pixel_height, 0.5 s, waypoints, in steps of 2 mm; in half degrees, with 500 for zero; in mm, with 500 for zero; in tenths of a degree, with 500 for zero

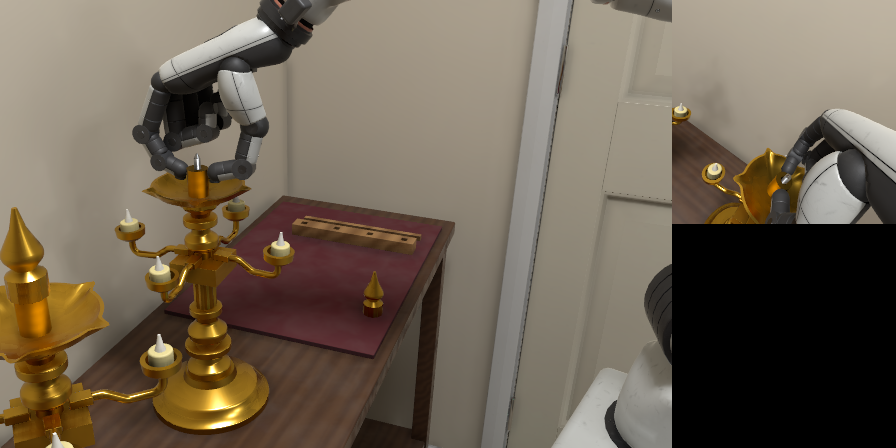R -152 305 780, -9 99 -13, -98 -6 20, 11, tips 25 43 154, 26 87 157, 9 64 89, -14 61 79, -31 59 72. Base. Camera 1345, 1 42 91, 100 -2 0

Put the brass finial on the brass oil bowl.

R207135542502495500514t499491501i498512499m499499514r500497511l501498509 B500500500
